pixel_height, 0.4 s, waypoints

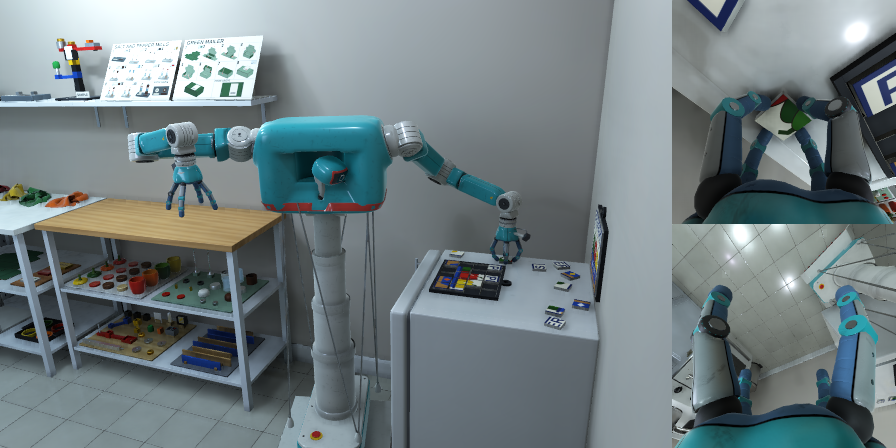R -449 422 1507, 0 100 0, 99 0 -14, 126, tips 0 -73 123, 72 0 123, 0 72 123, -72 0 123. L 586 742 1776, 0 100 -1, -27 -1 -96, 42, tips 0 27 123, 28 0 123, 0 -29 123, -28 0 123. Base. Camera 756, -1 31 95, 100 4 0

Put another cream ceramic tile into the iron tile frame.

R191205334i500500500r500500500 L502252039500523500483t500490496i484500494m500517494r518500493 B500500500
